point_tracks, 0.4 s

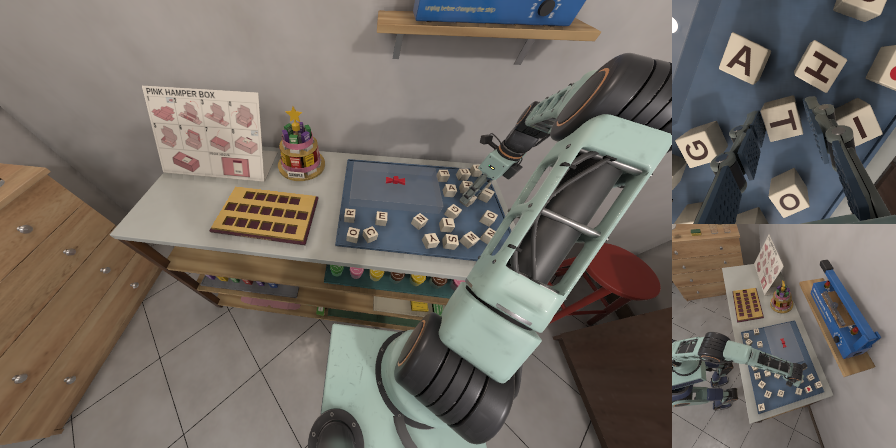R 466 -101 772, -5 52 85, 82 -46 33, 44. Base. Camera 1431, 0 -59 -81
0: (493.2, 168.2, 0.670)
1: (464.5, 197.5, 0.761)
2: (476.0, 189.7, 0.783)
base: (0.000, 0.000, 0.000)

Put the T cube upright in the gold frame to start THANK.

0: (492.6, 169.0, 0.672)
1: (465.6, 197.1, 0.766)
2: (474.2, 191.3, 0.782)
